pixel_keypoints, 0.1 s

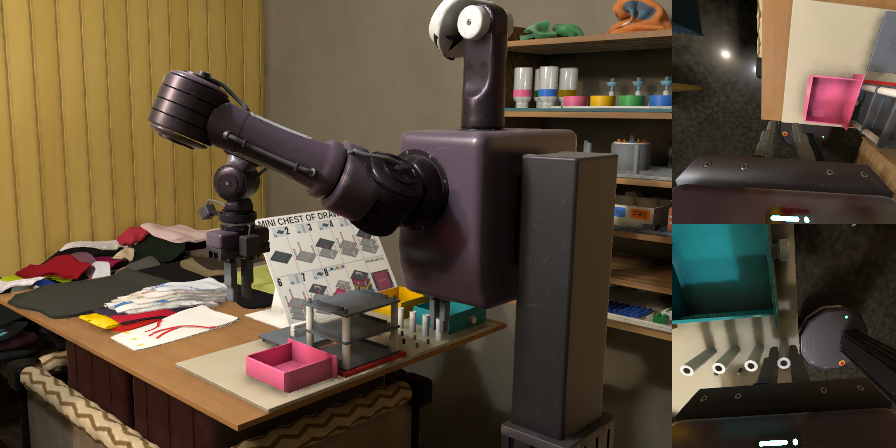R 243 240 1652, 0 99 16, 69 12 -71, 15. L -179 128 1301, 0 99 17, 72 -12 69, 22. Base. Camera 554, 0 -99 -17

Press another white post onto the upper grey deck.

R603575500598648496604650503 L402506500412598500394604500 B500500500
